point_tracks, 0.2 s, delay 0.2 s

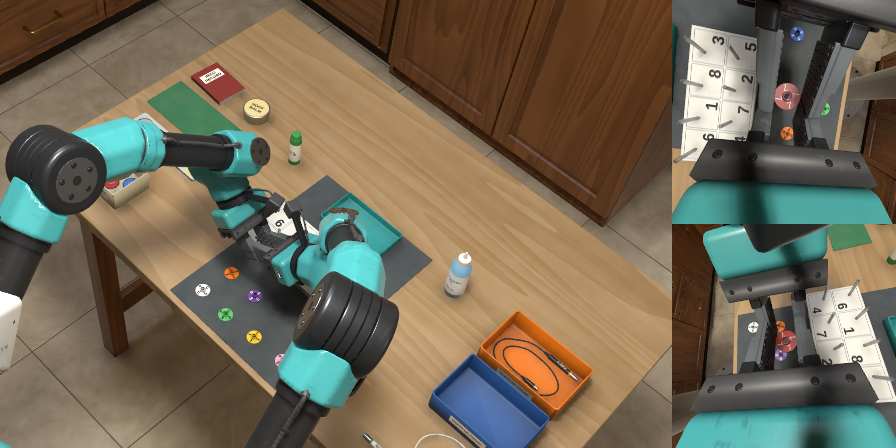R -122 43 1733, -66 -22 72, 70 -53 48, 27. L -141 44 1762, 39 84 37, -70 53 -48, 27. Camera 1549, 10 -60 -79
0: (310.5, 263.2, 1.648)
1: (258.4, 253.7, 1.722)
2: (277.5, 239.6, 1.745)
10: (231.2, 191.4, 1.718)
11: (249.3, 253.9, 1.751)
12: (268.2, 240.0, 1.774)

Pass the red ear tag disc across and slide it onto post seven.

0: (310.4, 263.2, 1.648)
1: (255.7, 255.6, 1.719)
2: (280.0, 237.7, 1.748)
10: (231.2, 191.4, 1.718)
11: (249.8, 253.7, 1.751)
12: (268.0, 240.4, 1.773)
